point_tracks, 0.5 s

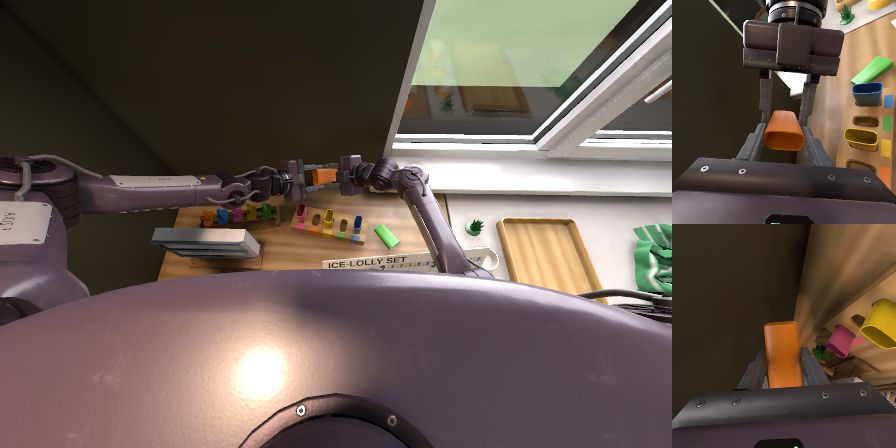R -27 -152 773, -72 -13 68, 7 96 26, 46. L -54 -145 755, 69 -24 68, 8 96 26, 49. Base. Head 0 66. Camera 849, 0 -40 -92
0: (356.3, 174.6, 0.692)
1: (325.7, 164.3, 0.765)
2: (327.4, 185.3, 0.782)
10: (285.3, 180.7, 0.673)
11: (318.7, 187.2, 0.764)
12: (316.5, 164.6, 0.746)
base: (0.000, 0.000, 0.000)
head: (0.001, 1.153)

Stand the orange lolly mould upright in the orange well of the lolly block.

0: (356.0, 174.7, 0.692)
1: (325.2, 161.1, 0.762)
2: (327.4, 188.2, 0.784)
10: (285.2, 180.6, 0.674)
11: (318.4, 185.5, 0.763)
12: (316.6, 166.2, 0.748)
